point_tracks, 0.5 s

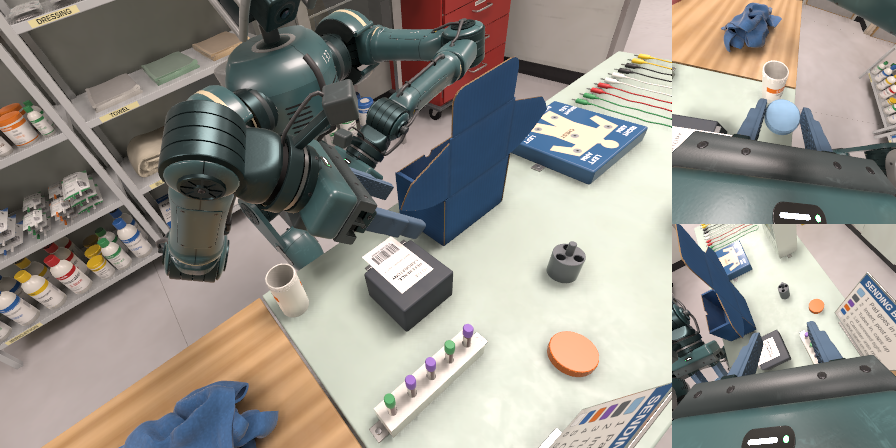R 66 -18 397, 81 19 56, 35 61 -71, 62. L -25 -20 679, -56 81 15, -56 -51 65, 47. Base. Camera 1414, -20 -69 -70
0: (300.9, 178.9, 0.330)
1: (378.2, 186.4, 0.426)
2: (412.8, 229.6, 0.367)
10: (358.3, 159.5, 0.660)
11: (312.9, 204.0, 0.701)
12: (331.7, 221.4, 0.657)
base: (0.000, 0.000, 0.000)

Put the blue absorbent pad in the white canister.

0: (300.7, 179.1, 0.330)
1: (378.0, 186.4, 0.426)
2: (412.7, 229.7, 0.367)
10: (339.0, 185.7, 0.644)
11: (294.2, 230.7, 0.683)
12: (311.9, 249.3, 0.640)
